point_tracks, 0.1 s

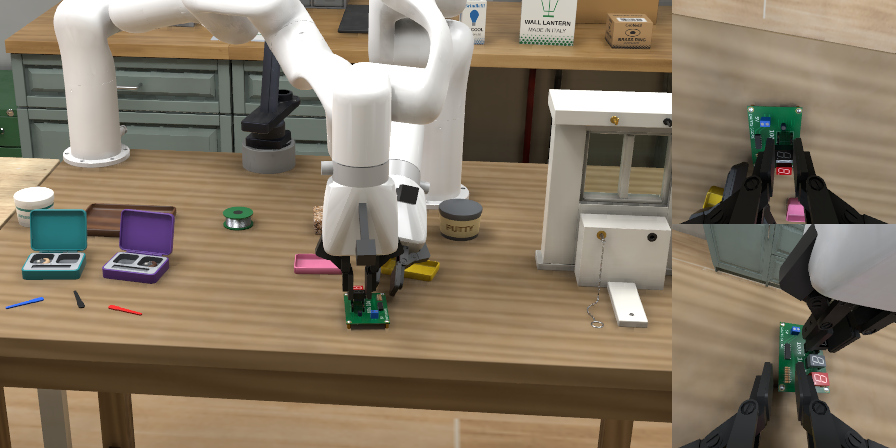R 71 73 1609, -11 84 -53, -97 -21 -13, 22. L 32 76 1546, 0 92 39, -100 2 -6, 18. Camera 1629, 1 -92 -40
0: (391.7, 204.2, 1.672)
1: (398.8, 276.8, 1.612)
2: (370.5, 270.8, 1.606)
10: (359.2, 197.3, 1.499)
11: (344.5, 278.5, 1.545)
12: (371.9, 277.8, 1.547)

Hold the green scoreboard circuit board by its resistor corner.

0: (391.2, 207.4, 1.669)
1: (398.5, 280.2, 1.608)
2: (370.2, 274.3, 1.603)
10: (359.2, 199.1, 1.500)
11: (350.9, 280.0, 1.547)
12: (365.3, 279.6, 1.548)
